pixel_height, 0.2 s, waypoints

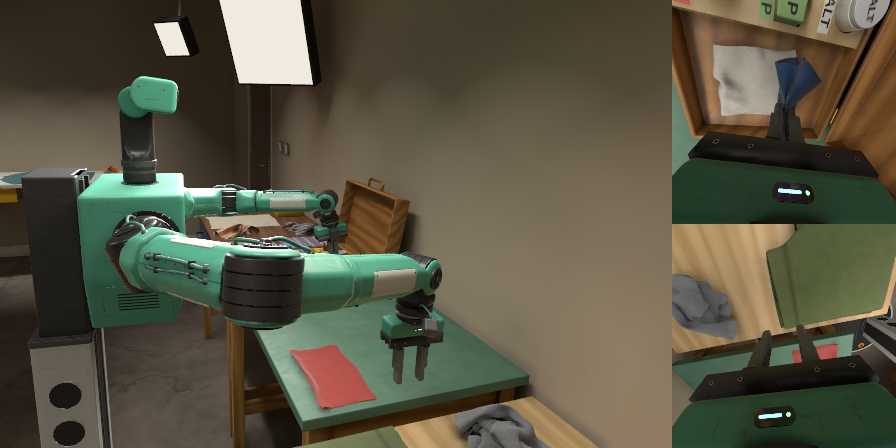R 158 508 872, 0 100 0, -95 0 -32, 36. L 9 540 1729, 14 99 5, 92 -15 35, 5. Base. Camera 648, 1 24 97, 100 -3 0

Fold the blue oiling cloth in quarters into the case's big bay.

R408374141 L332257105502500497497 B500500500
